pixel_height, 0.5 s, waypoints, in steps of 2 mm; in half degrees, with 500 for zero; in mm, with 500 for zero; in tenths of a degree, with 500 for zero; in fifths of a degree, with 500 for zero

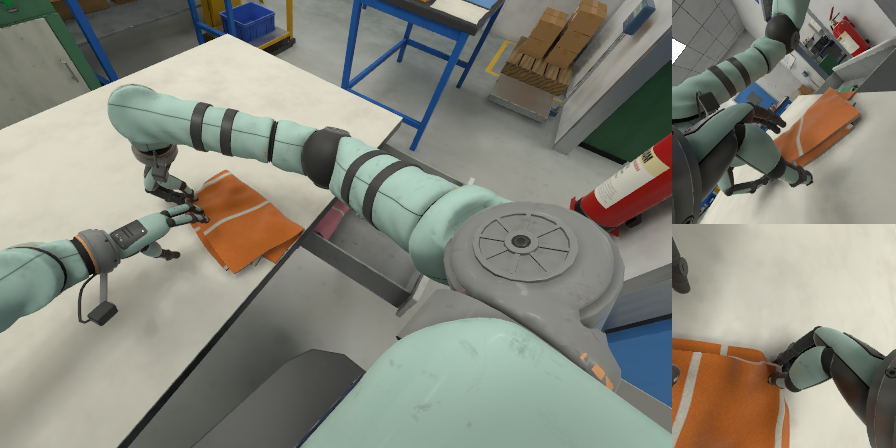R -249 489 362, 50 86 9, -86 50 -4, 5, tips 12 27 105, 18 46 106, 3 42 106. L -208 456 256, 34 85 40, -55 53 -65, 70, tips 13 2 104, 18 -81 105, 3 -80 105. Base. Head -43 49. Camera 1307, 10 83 55, 99 -12 0

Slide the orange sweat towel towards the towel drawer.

R186198411500500500495t502520494i499486495m501490496 L187235426500500500499t500500500i500500500m500500500 B500500500 E500500
